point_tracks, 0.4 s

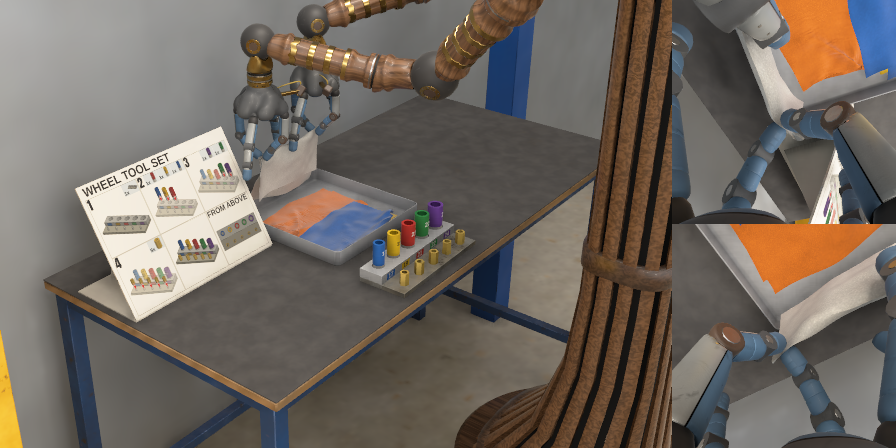R -53 -242 2563, 0 88 47, -89 -21 40, 0, tips 0 -10 175, 116 0 177, 0 8 174, -115 0 177. L -177 -168 2429, 0 88 47, 97 12 -22, 0, tips 0 9 176, 116 0 177, 0 -10 174, -116 0 177. Base. Camera 1166, 0 -88 -47
0: (313.4, 83.8, 2.506)
1: (317.6, 129.0, 2.559)
2: (310.7, 127.6, 2.567)
3: (0.000, -0.010, 0.175)
4: (0.116, 0.000, 0.177)
5: (0.000, 0.008, 0.174)
6: (-0.115, 0.000, 0.177)
10: (259.9, 107.0, 2.372)
11: (265.7, 153.9, 2.426)
12: (257.8, 153.1, 2.431)
13: (0.000, 0.009, 0.176)
14: (0.116, 0.000, 0.177)
15: (0.000, -0.010, 0.174)
16: (-0.116, 0.000, 0.177)
base: (0.000, 0.000, 0.000)

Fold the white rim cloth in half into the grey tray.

0: (314.6, 91.6, 2.514)
1: (318.9, 136.6, 2.566)
2: (311.8, 135.1, 2.575)
3: (0.000, 0.006, 0.164)
5: (0.000, -0.016, 0.155)
10: (261.2, 115.5, 2.380)
11: (267.1, 162.0, 2.434)
12: (259.1, 161.3, 2.438)
13: (0.000, -0.009, 0.164)
14: (0.117, 0.000, 0.177)
15: (0.000, 0.015, 0.156)
